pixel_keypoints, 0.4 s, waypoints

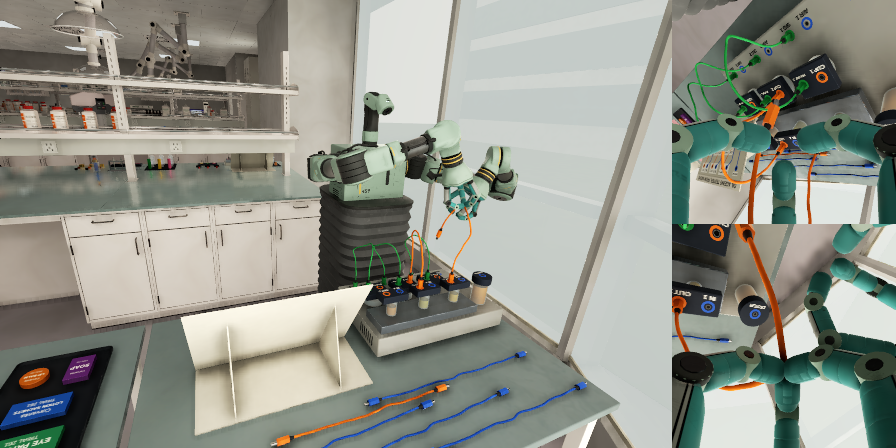R 407 -54 1036, 38 84 39, 90 -43 5, 0, tips 0 -8 133, 7 4 133, -4 5 132. L 414 -26 1134, -55 82 12, 78 46 42, 23, tips 0 19 133, 17 -9 132, -17 -10 133. Base. Camera 658, 4 -94 -33

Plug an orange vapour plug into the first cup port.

R618422500622476500631470500t500517486i478487478m519486478 L638446499622494501612484497t500508500i506496500m493496500 B500500500
